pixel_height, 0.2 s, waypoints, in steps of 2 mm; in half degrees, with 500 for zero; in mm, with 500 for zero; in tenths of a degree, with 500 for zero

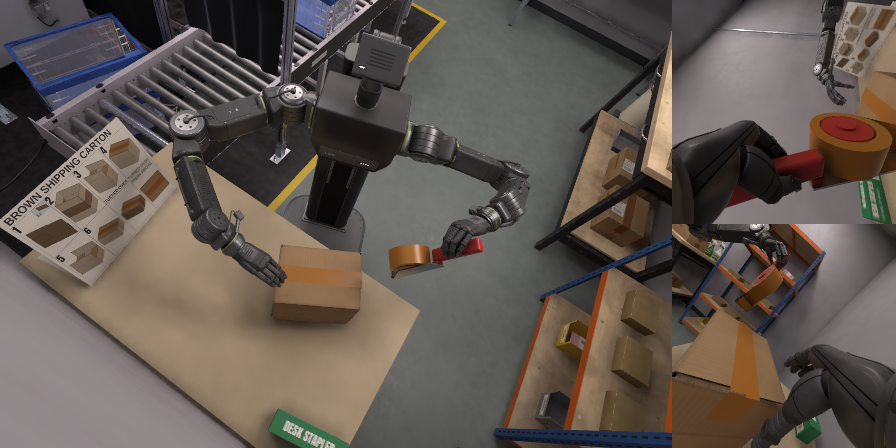R -13 958 359, 36 92 -17, 80 -40 -44, 81, tips 13 -11 103, 18 90 104, 3 90 105, -11 90 102, -23 86 86. L 423 779 372, -38 59 -71, 84 54 0, 16, tips 13 -22 105, 15 -50 105, 2 -50 105, -10 -50 100, -24 -50 92. Base. Camera 1972, 16 87 47, 98 -18 0

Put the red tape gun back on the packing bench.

R264269508503498497499t500500500i500499500m500500500l500500500 L417239606523489502484t499457476i502518492m501510495r501509496l502504499 B500500500
